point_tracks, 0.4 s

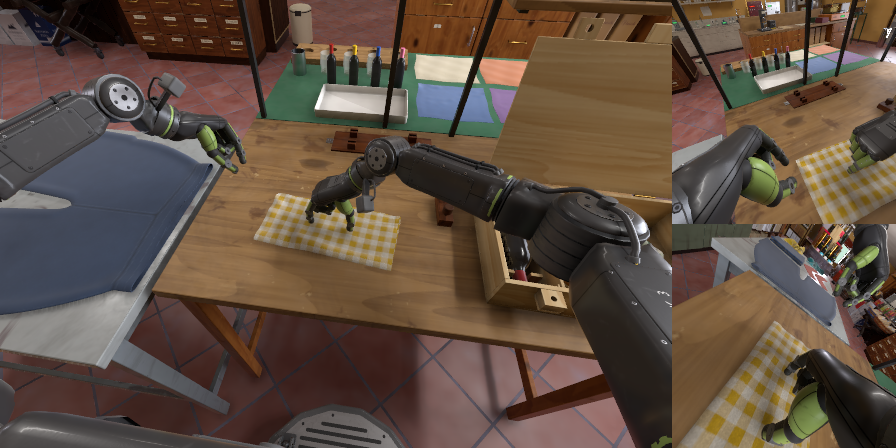R -14 -3 670, 0 64 77, -97 -20 17, 52, tips 15 1 125, 15 92 126, 7 44 74, -10 40 66, -22 39 59. L -209 -129 617, 46 70 54, -27 69 -67, 8, tips 15 -30 124, 16 -63 125, 6 -43 74, -10 -40 66, -21 -39 60. Base. Head 8 50. Camera 535, 0 -64 -77
0: (328.0, 182.3, 0.578)
1: (344.3, 224.7, 0.664)
2: (313.9, 218.6, 0.676)
3: (0.015, 0.001, 0.125)
4: (0.015, 0.092, 0.126)
5: (0.007, 0.044, 0.074)
6: (-0.010, 0.040, 0.066)
7: (-0.022, 0.039, 0.059)
10: (194.9, 109.8, 0.552)
11: (232.6, 165.4, 0.608)
12: (239.2, 158.0, 0.627)
13: (0.015, -0.030, 0.124)
14: (0.016, -0.063, 0.125)
15: (0.006, -0.043, 0.074)
16: (-0.010, -0.040, 0.066)
17: (-0.021, -0.039, 0.060)
base: (0.000, 0.000, 0.000)
head: (0.141, 0.873)

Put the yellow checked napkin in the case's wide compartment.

0: (327.6, 184.4, 0.581)
1: (343.9, 226.3, 0.667)
2: (313.7, 220.1, 0.679)
10: (195.0, 109.8, 0.552)
11: (232.7, 165.4, 0.608)
12: (239.3, 158.1, 0.626)
14: (0.015, -0.063, 0.125)
head: (0.142, 0.873)
